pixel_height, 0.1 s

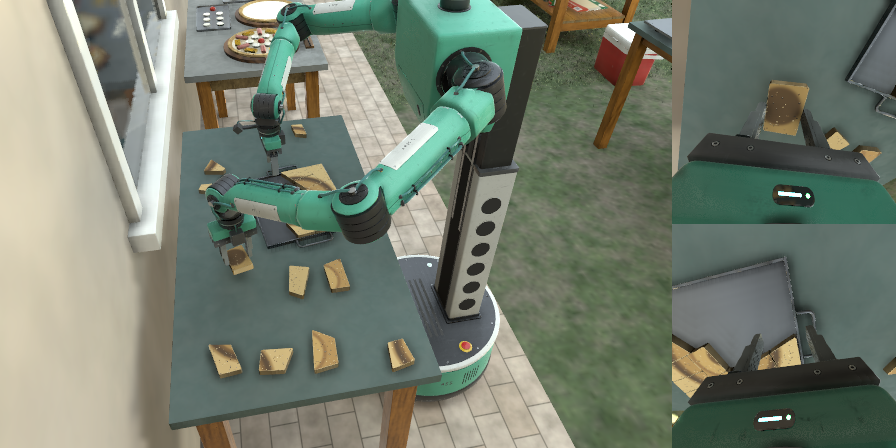R -209 972 1348, 0 100 0, -31 0 95, 63. L -264 970 946, -1 100 0, 88 1 47, 52. Base. Camera 1039, -1 67 74, 100 1 0

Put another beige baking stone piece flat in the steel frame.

R259166067500508501500 L250238069501462499490 B500500500
